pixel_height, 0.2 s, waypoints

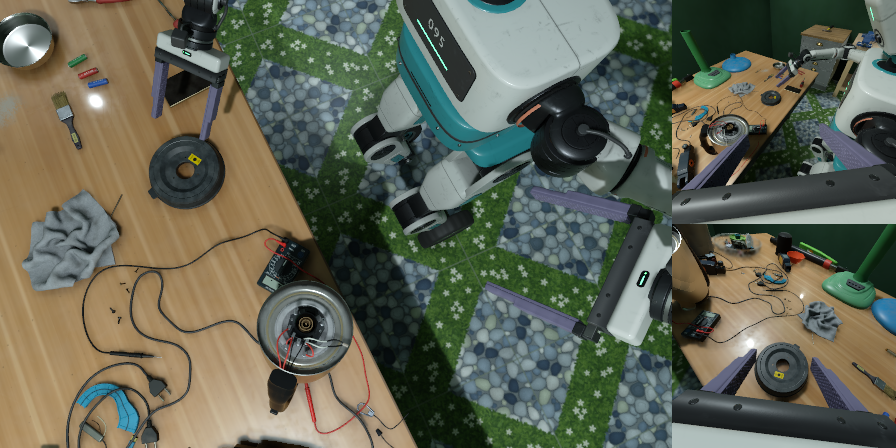R -313 945 413, -32 69 -64, -91 -4 42, 99. L 244 633 110, -65 63 42, 45 -13 88, 128. Camera 1132, 0 98 21, 100 0 0

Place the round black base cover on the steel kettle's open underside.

R175128151501518500496 L519241499
